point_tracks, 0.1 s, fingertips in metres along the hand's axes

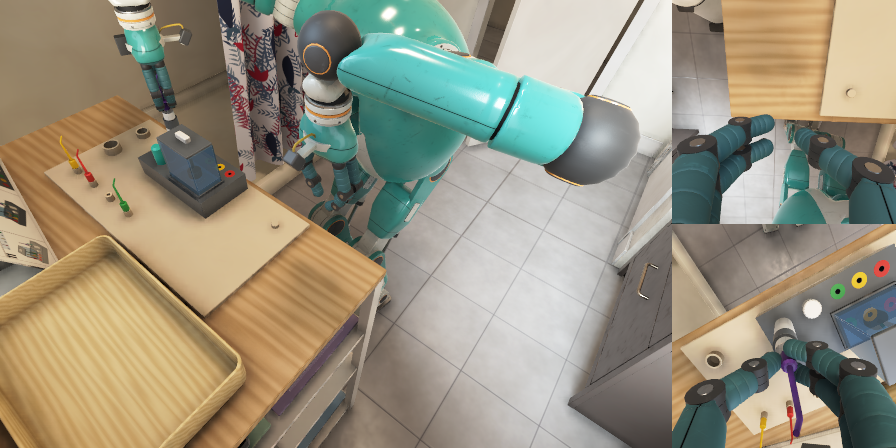R -347 -250 784, -3 67 74, 45 67 -59, 2, tips 0 -10 145, 12 8 146, -12 11 146. L -15 -48 614, -3 65 76, -78 -50 39, 17, tips 0 18 146, 12 -16 147, -12 -16 146. Base. Camera 1451, 4 -65 -76
0: (143.0, 38.6, 0.695)
1: (162.2, 96.7, 0.791)
2: (164.2, 102.0, 0.778)
3 thumb: (0.000, -0.010, 0.145)
4 index: (0.012, 0.008, 0.146)
5 middle: (-0.012, 0.011, 0.146)
10: (326.9, 129.9, 0.523)
11: (316.8, 187.3, 0.622)
12: (334.6, 198.2, 0.607)
13 thumb: (0.000, 0.018, 0.146)
14 index: (0.012, -0.016, 0.147)
15 middle: (-0.012, -0.016, 0.146)
base: (0.000, 0.000, 0.000)

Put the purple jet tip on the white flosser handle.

0: (143.4, 41.0, 0.698)
1: (162.4, 97.7, 0.796)
2: (165.0, 104.4, 0.779)
3 thumb: (0.000, -0.014, 0.145)
4 index: (0.012, 0.011, 0.146)
5 middle: (-0.012, 0.014, 0.146)
10: (326.6, 129.7, 0.522)
11: (316.4, 187.1, 0.621)
12: (334.5, 198.1, 0.607)
15 middle: (-0.012, -0.017, 0.146)
